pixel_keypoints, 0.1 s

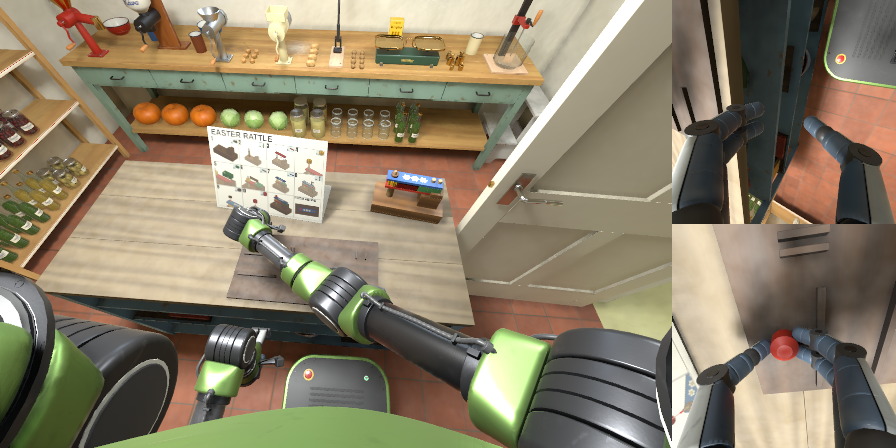R -240 64 901, 0 55 84, -11 83 -54, 22, tips 0 -21 145, 12 18 147, -12 19 147. L -205 342 716, 2 15 99, -5 99 -14, 44, tips 0 31 145, 12 -30 146, -12 -30 146. Base. Camera 820, 0 -54 -84

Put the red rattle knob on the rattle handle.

R423498500432521495430531506t500511496i500493497m500492497 L411706500425697501427665499t500500500i500500500m500500500 B500500500
